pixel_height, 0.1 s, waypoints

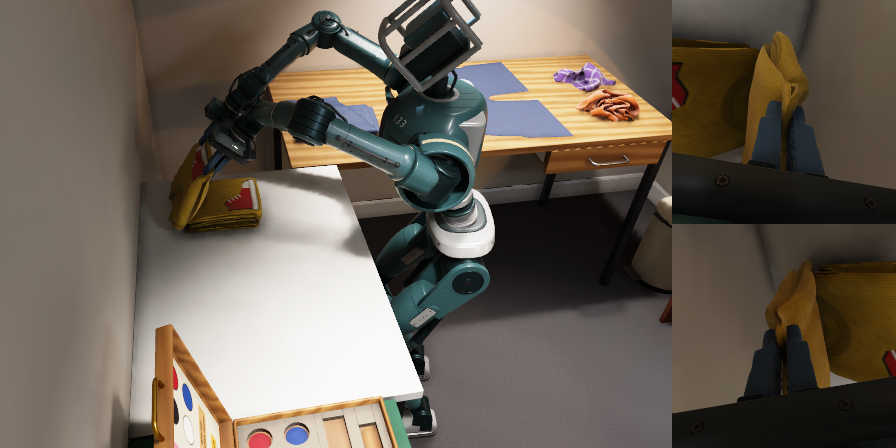R -330 905 1473, -64 75 -15, 74 66 16, 7. L -296 907 1334, -63 76 -15, -74 -65 -15, 7. Base. Camera 1100, 2 63 78, 100 -4 0

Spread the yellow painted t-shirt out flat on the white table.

R205142192500500500499 L210171190500500500498 B500500500
